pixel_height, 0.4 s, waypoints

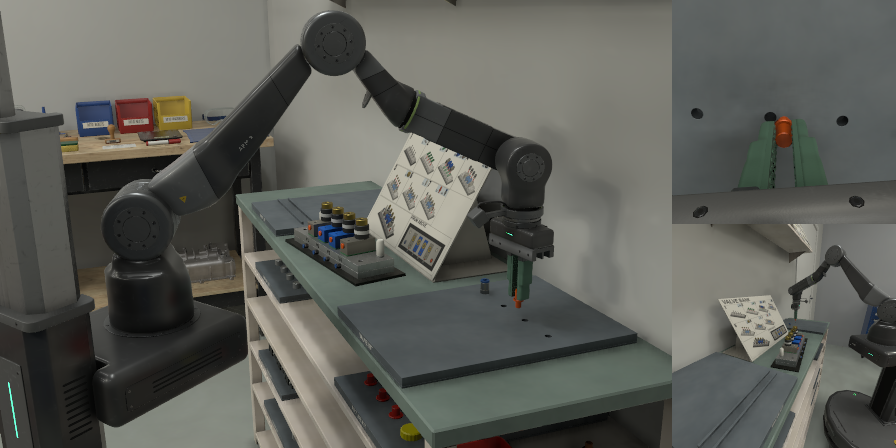R 301 479 1211, 0 100 1, -45 0 89, 12. Base. Camera 548, -1 28 96, 100 3 0

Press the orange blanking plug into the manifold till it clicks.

R452264082500500500488 B500500500
